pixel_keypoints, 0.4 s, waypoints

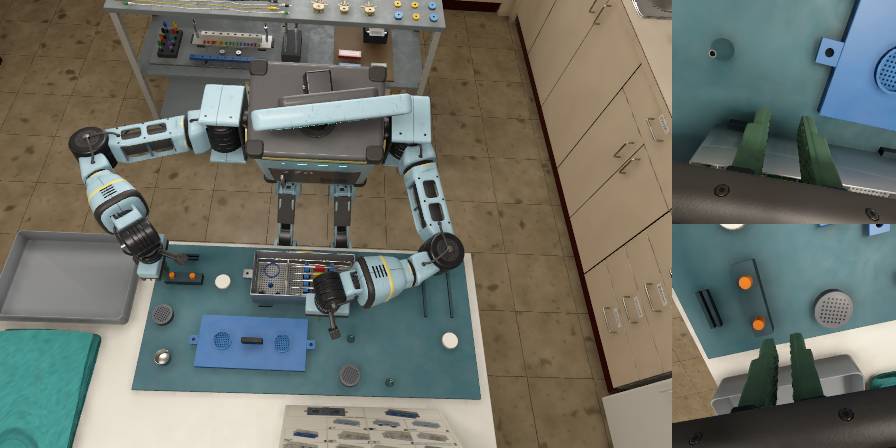R -466 130 1261, -6 49 87, -2 87 -49, 12. L -28 258 1292, -6 48 87, -100 -6 -4, 25. Base. Camera 1358, 5 -48 -88

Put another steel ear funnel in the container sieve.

R315542500 L520641503508661503524662503
